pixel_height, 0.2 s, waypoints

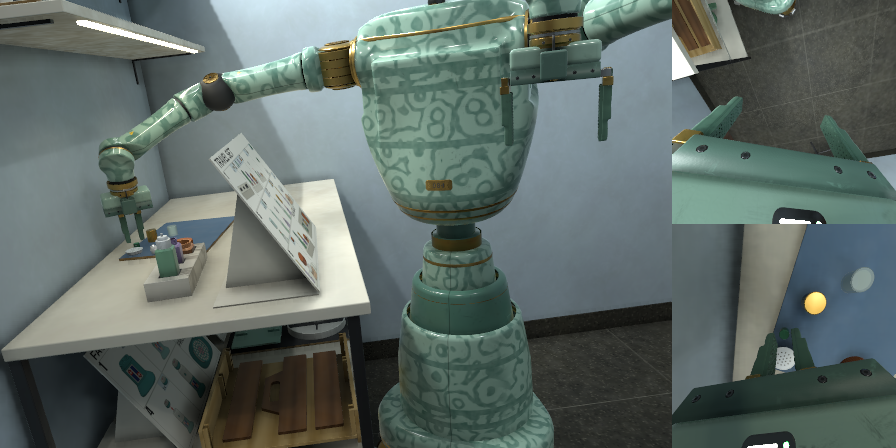R -552 328 1236, -8 98 16, 88 -1 47, 22. L 298 113 730, 0 100 0, 91 0 -40, 110. Base. Camera 369, -3 28 96, 99 11 0

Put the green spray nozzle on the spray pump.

R135242024500500500498 L553133256 B500500500
